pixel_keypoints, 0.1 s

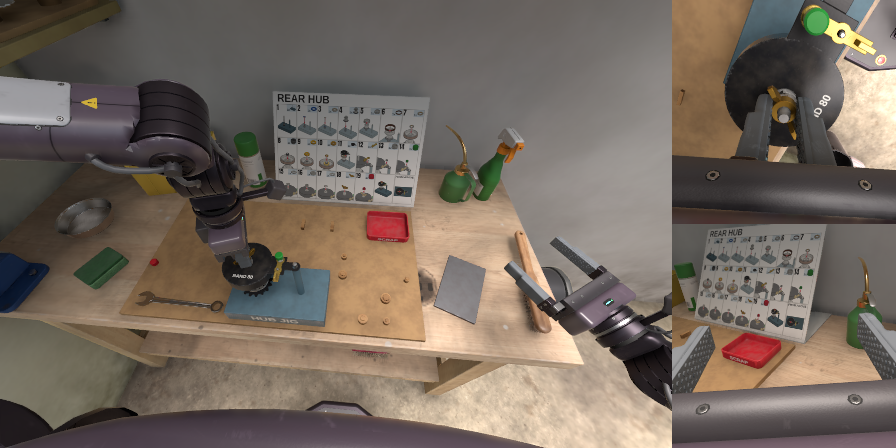R 359 58 480, -44 -70 57, 90 -34 28, 110. L -174 60 510, 0 63 78, 27 75 -61, 17. Base. Camera 623, 0 -63 -78

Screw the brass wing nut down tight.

R766636500 L388484501407552511410539491 B500500500
